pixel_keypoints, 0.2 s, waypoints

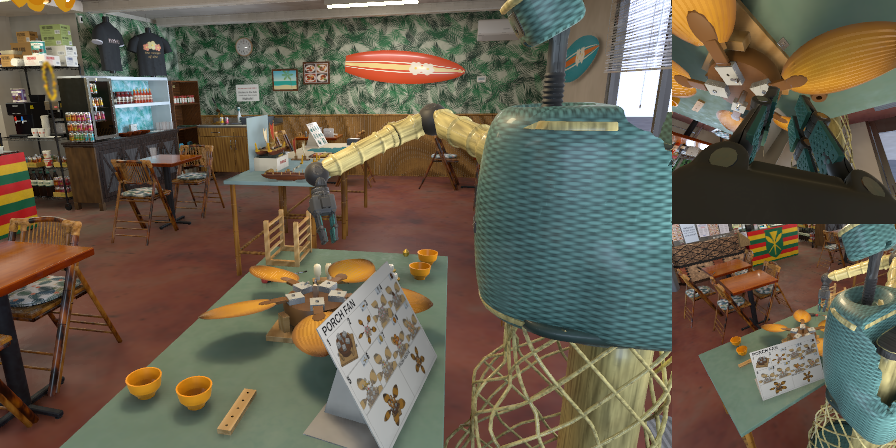R -24 45 1646, 19 96 -23, 94 -11 31, 24. Base. Camera 1491, -2 -96 -27

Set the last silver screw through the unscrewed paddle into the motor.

R487483491480531480493530471 B500500500
